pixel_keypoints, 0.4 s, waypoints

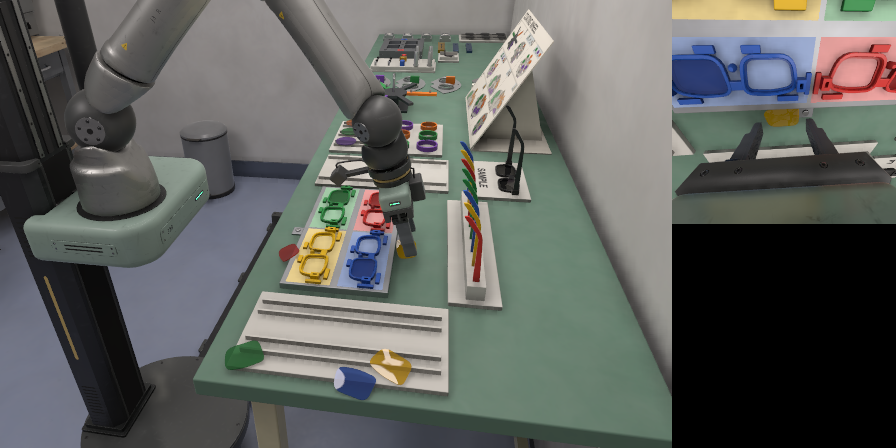R 128 23 913, 29 81 51, 9 -56 83, 61. Camera 522, -3 -86 -51

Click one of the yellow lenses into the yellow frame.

R554418491570528491569488492
